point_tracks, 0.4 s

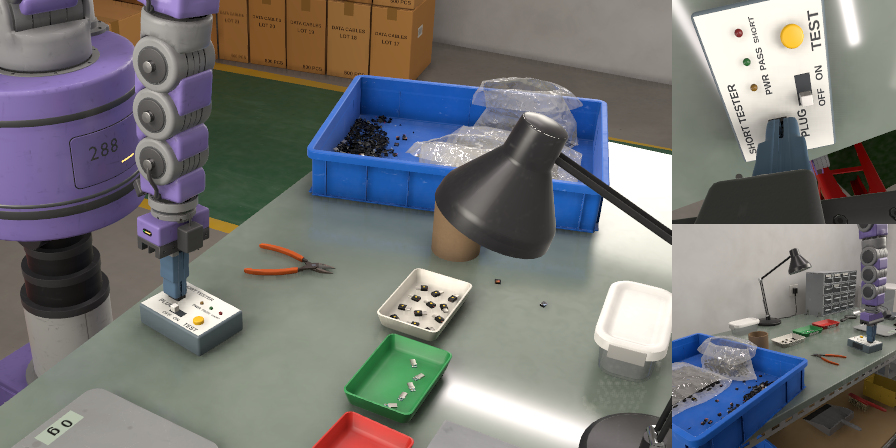R -240 93 1328, -6 89 44, -64 30 -71, 2. Base. Camera 798, 2 -87 -49
0: (172.6, 213.1, 1.275)
1: (179.5, 282.9, 1.336)
2: (168.4, 288.1, 1.320)
base: (0.000, 0.000, 0.000)

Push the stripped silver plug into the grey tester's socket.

0: (184.2, 210.7, 1.292)
1: (179.9, 284.5, 1.338)
2: (169.5, 287.3, 1.323)
